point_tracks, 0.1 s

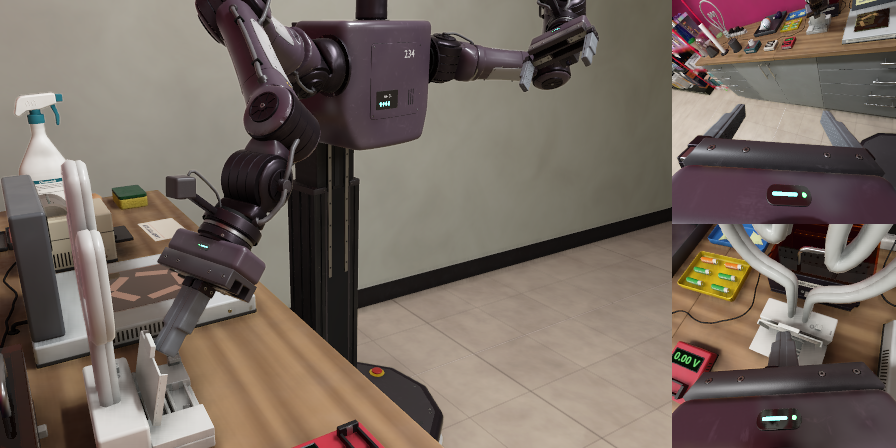R -179 127 623, -42 86 -30, -80 -19 56, 0. L 403 -281 1077, -35 74 -58, -69 22 69, 110. Camera 415, 0 -94 -33
0: (220.9, 244.5, 0.660)
1: (173.5, 344.9, 0.618)
2: (161.4, 339.2, 0.629)
10: (561.8, 34.9, 1.146)
11: (521.5, 84.1, 1.122)
12: (588.3, 55.9, 1.031)

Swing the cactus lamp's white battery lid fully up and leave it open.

0: (211.0, 245.4, 0.655)
1: (162.4, 346.8, 0.612)
2: (150.3, 341.0, 0.623)
10: (561.9, 35.0, 1.146)
11: (521.7, 84.2, 1.122)
12: (588.4, 56.0, 1.032)
